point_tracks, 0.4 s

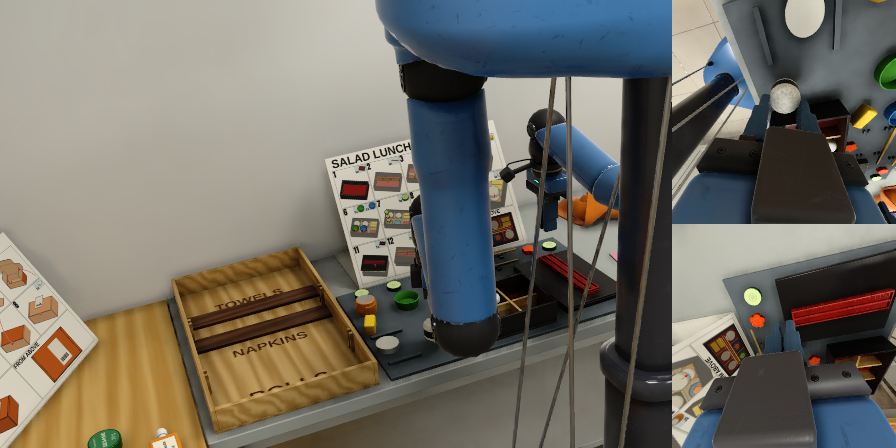R 460 0 1758, 13 89 43, 30 38 -87, 7. L 195 179 1530, 12 90 43, 9 -44 89, 40. Base. Camera 1762, -12 -89 -43
0: (546.1, 171.8, 1.707)
1: (543.6, 220.4, 1.770)
2: (550.3, 225.2, 1.746)
10: (434.0, 262.2, 1.479)
11: (437.9, 309.2, 1.557)
12: (438.8, 326.5, 1.503)
base: (0.000, 0.000, 0.000)

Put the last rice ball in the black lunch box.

0: (546.1, 171.9, 1.707)
1: (543.5, 220.3, 1.771)
2: (550.5, 225.3, 1.746)
10: (452.9, 229.2, 1.515)
11: (460.0, 276.8, 1.591)
12: (452.9, 292.3, 1.543)
